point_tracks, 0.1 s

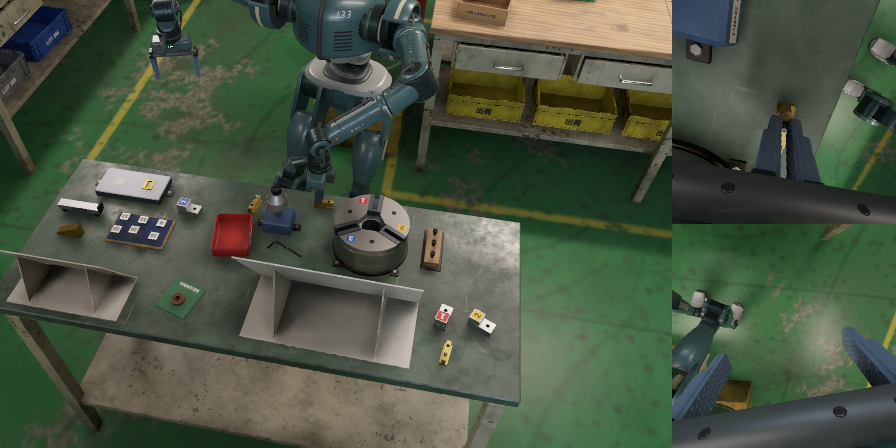R -484 -463 1891, -1 66 75, -99 9 -9, 110. L -48 -78 1774, -1 65 76, 17 -75 64, 7. Base. Camera 1326, 1 -66 -75
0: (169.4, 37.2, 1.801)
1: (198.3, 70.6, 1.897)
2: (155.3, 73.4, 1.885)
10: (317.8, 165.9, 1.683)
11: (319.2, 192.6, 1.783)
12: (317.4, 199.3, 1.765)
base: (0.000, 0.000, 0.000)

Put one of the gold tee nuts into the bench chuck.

0: (169.5, 37.1, 1.801)
1: (198.4, 70.6, 1.897)
2: (155.3, 73.3, 1.885)
10: (321.3, 159.9, 1.664)
11: (321.6, 188.1, 1.762)
12: (321.5, 193.2, 1.749)
